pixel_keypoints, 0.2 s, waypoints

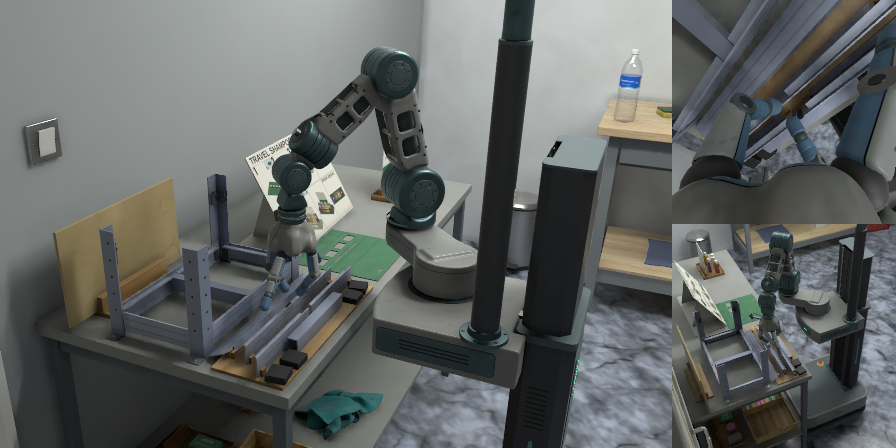R -95 138 1515, -2 93 38, 91 17 -37, 16, tips 0 -18 158, 124 0 138, 0 17 157, -124 0 138. Base. Camera 791, 1 -93 -38

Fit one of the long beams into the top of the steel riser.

R456523503450596502462600504t500500500i499500500m500500500r499500500 B500500500
